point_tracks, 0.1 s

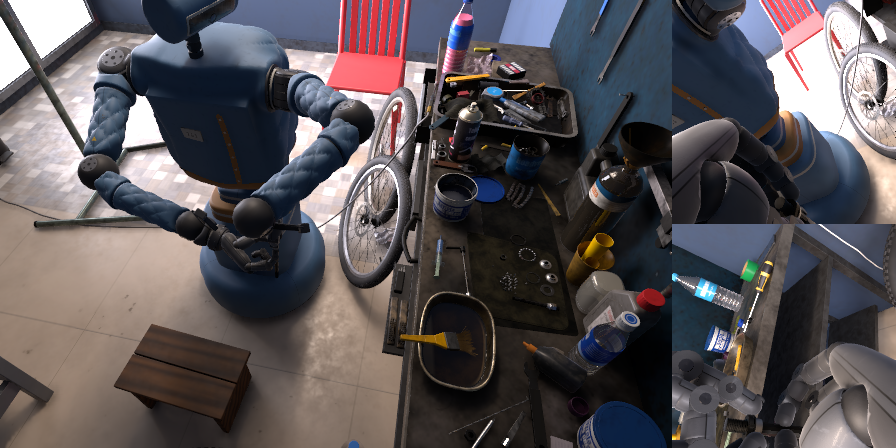R -135 60 987, 97 -20 12, 23 95 -23, 0, tips 17 36 108, 24 52 109, 6 45 63, -14 43 56. L -139 35 956, 0 65 76, 8 76 -65, 12, tips 16 -32 124, 25 -61 125, 6 -60 125, -13 -41 67. Camera 876, 0 -65 -76
0: (227.1, 259.0, 0.972)
1: (277.2, 244.2, 0.989)
2: (278.8, 252.3, 0.984)
3: (0.017, 0.036, 0.108)
4: (0.024, 0.052, 0.109)
5: (0.006, 0.045, 0.063)
6: (-0.014, 0.043, 0.056)
10: (268.1, 202.2, 0.865)
11: (274.1, 243.9, 0.945)
12: (274.3, 232.8, 0.966)
13: (0.016, -0.032, 0.124)
14: (0.025, -0.061, 0.125)
15: (0.006, -0.060, 0.125)
16: (-0.013, -0.041, 0.067)

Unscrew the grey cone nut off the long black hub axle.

0: (227.1, 259.0, 0.972)
1: (277.2, 244.1, 0.989)
2: (278.8, 252.2, 0.984)
3: (0.023, 0.050, 0.102)
4: (0.023, 0.033, 0.090)
6: (-0.013, 0.043, 0.056)
10: (268.0, 201.4, 0.865)
11: (276.4, 240.4, 0.951)
12: (272.5, 234.6, 0.962)
13: (0.017, -0.035, 0.123)
14: (0.025, -0.059, 0.124)
15: (0.006, -0.061, 0.125)
